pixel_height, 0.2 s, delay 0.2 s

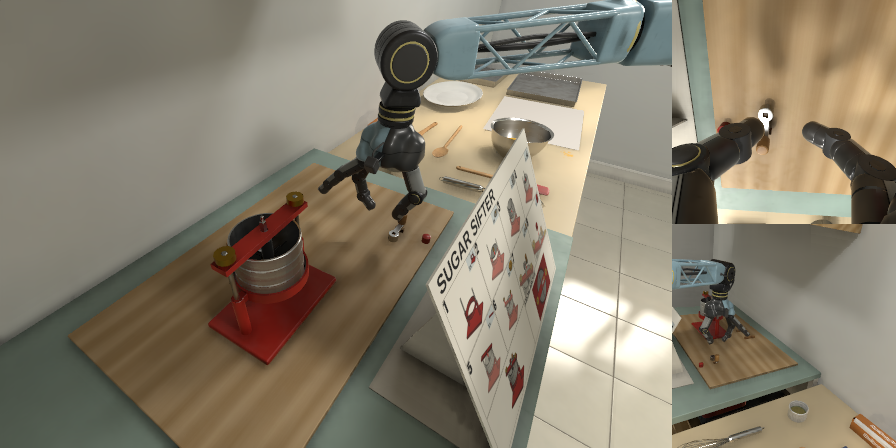R 100 407 545, -1 100 0, -85 -1 52, 37, tips 0 -32 176, 30 124 157, 0 29 178, -30 124 158. Camera 510, 1 64 77, 100 -1 0

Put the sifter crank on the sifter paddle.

R395210088500500499499t500500500i500500500m500500500r500500500
